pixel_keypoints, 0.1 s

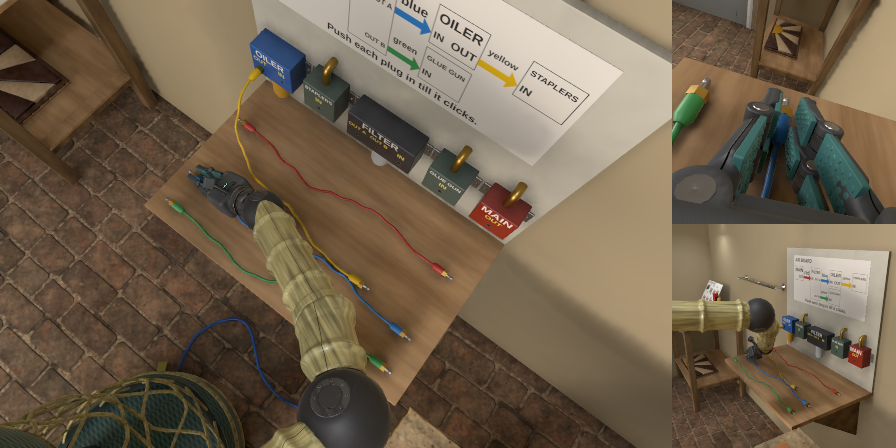R -308 -103 1100, -70 -34 62, 60 -75 27, 16. Camera 1851, 3 -31 -95

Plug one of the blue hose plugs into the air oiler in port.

R396455500364436502370428498
